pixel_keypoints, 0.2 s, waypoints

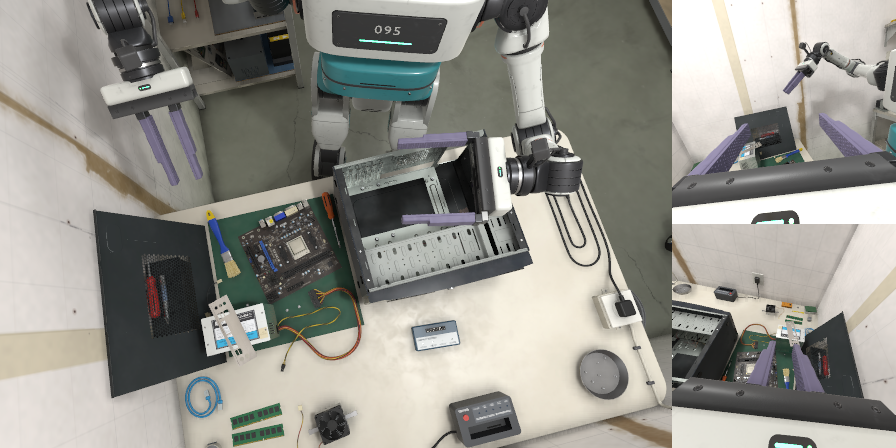R -266 -88 687, 21 87 45, -96 27 -7, 31. L 123 -76 683, -100 4 7, -2 -97 23, 128. Base. Camera 1802, -1 -22 -97

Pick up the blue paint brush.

R323364556366449556340461558 L639430500 B499500500
